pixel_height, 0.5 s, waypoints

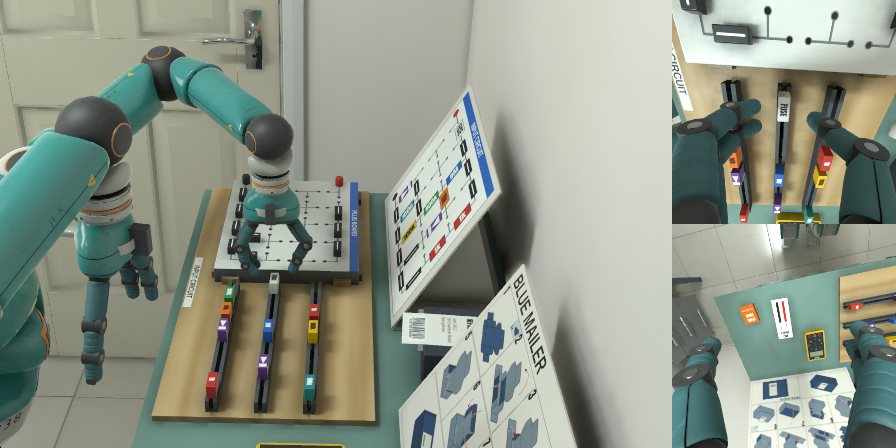R -229 626 809, 0 100 0, 16 0 99, 126, tips 0 -75 146, 12 74 147, -12 74 147. L -90 850 1267, 1 100 0, 100 -1 -1, 46, tips 0 32 146, 12 -31 146, -12 -31 146. Base. Camera 931, 1 52 85, 100 -2 0

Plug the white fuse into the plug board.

R119325304 L273274061499500502470t500482500i500515500m500516500 B500500500
